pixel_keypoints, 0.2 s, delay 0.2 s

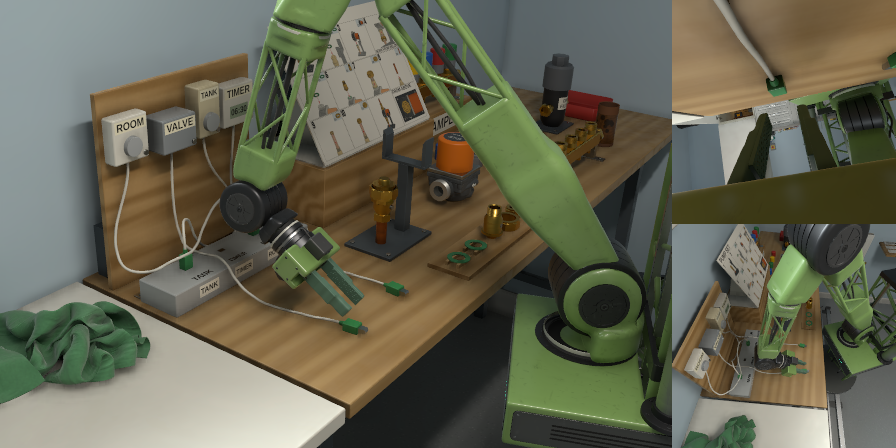R 30 136 1383, 69 72 -10, 49 -36 80, 34. Base. Camera 756, 3 -90 -42

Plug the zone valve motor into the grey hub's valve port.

R467549502509639502525617502 B500500500
